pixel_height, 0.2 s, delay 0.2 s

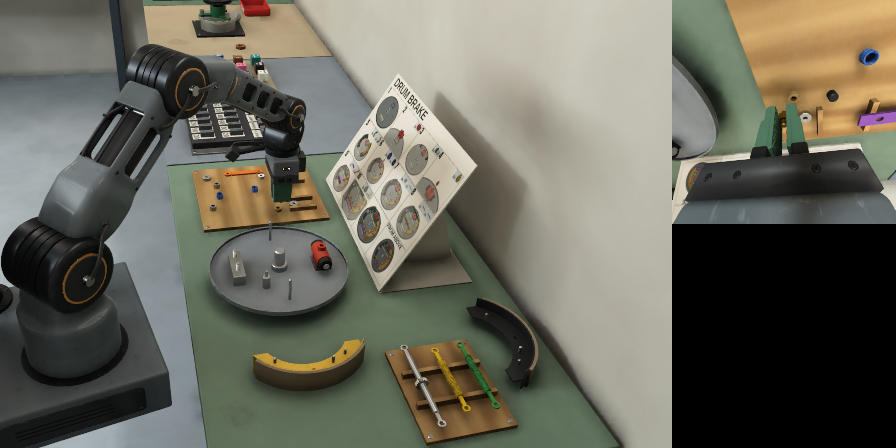R -67 756 1222, 0 100 -1, -26 1 97, 10. Base. Camera 807, 4 56 83, 100 -7 0

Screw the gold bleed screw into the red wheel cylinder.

R297198092500506500490 B500500500
